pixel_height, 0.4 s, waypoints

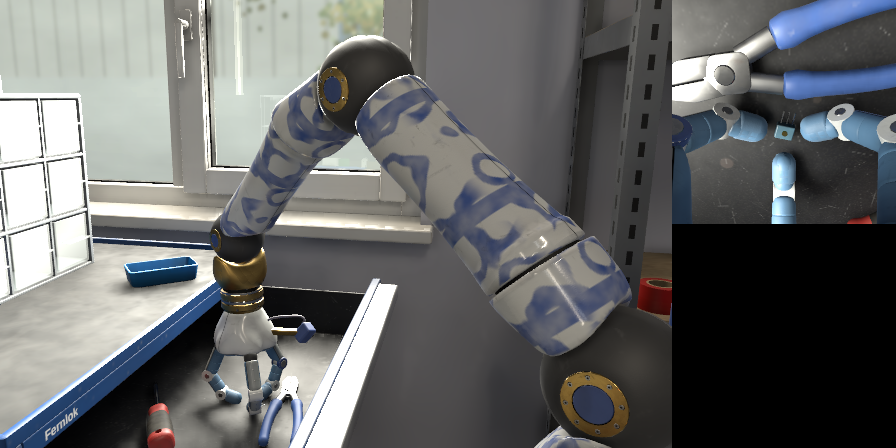R -122 441 792, 5 100 -2, -68 2 -74, 27, tips 0 -22 132, 19 11 133, -18 11 132. Camera 440, 0 21 98, 100 -1 0

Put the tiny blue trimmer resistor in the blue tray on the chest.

R250403000500500500491t500505500i495497500m504498501
